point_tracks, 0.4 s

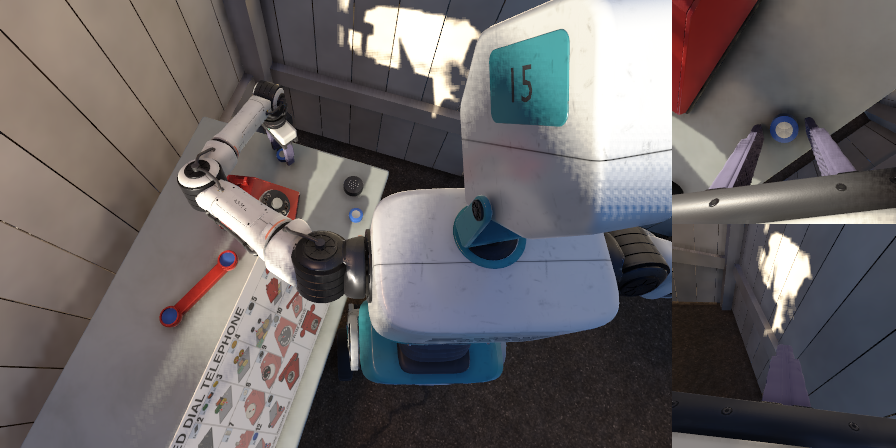R 668 -258 1101, -46 -52 73, 74 -67 -2, 0. L -159 -212 1194, 1 36 93, -65 -71 28, 60. Base. Camera 1058, -1 -36 -93
0: (619.6, 145.7, 1.014)
1: (574.5, 131.8, 1.101)
2: (580.0, 126.9, 1.101)
10: (276.0, 128.6, 1.082)
11: (273.9, 143.2, 1.205)
12: (290.2, 160.9, 1.182)
base: (0.000, 0.000, 0.000)

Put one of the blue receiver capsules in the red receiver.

0: (619.6, 145.7, 1.014)
1: (574.5, 131.8, 1.101)
2: (580.0, 126.8, 1.101)
10: (275.8, 129.1, 1.084)
11: (278.1, 147.9, 1.202)
12: (286.2, 156.7, 1.190)
